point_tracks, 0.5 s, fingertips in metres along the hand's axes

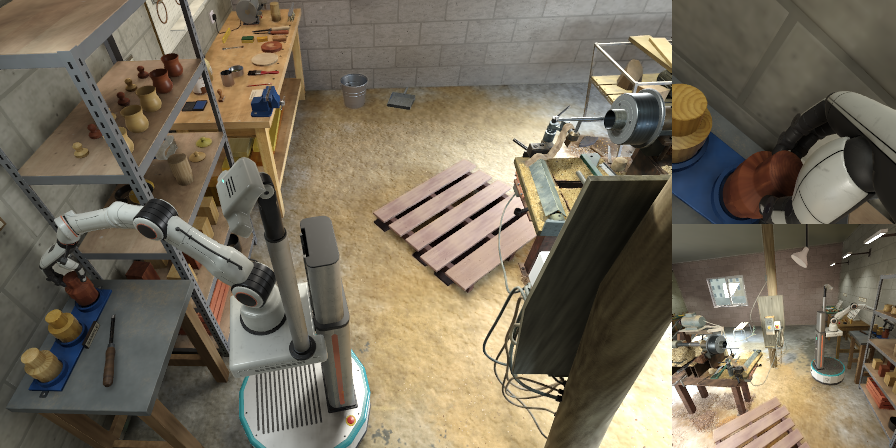R -1008 212 1574, 9 69 72, -99 12 1, 47, tips 22 30 176, 34 99 178, 9 98 178, -15 61 79, -31 60 72. Base. Camera 1387, -5 -69 -72
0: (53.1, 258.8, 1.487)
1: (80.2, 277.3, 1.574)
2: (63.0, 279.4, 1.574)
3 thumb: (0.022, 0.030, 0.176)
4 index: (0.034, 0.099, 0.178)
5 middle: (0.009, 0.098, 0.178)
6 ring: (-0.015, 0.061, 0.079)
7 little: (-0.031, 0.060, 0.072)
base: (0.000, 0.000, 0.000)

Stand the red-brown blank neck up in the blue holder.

0: (53.9, 259.7, 1.491)
1: (79.1, 278.3, 1.577)
2: (65.6, 279.9, 1.578)
3 thumb: (0.023, 0.060, 0.169)
4 index: (0.031, 0.082, 0.174)
5 middle: (0.009, 0.086, 0.174)
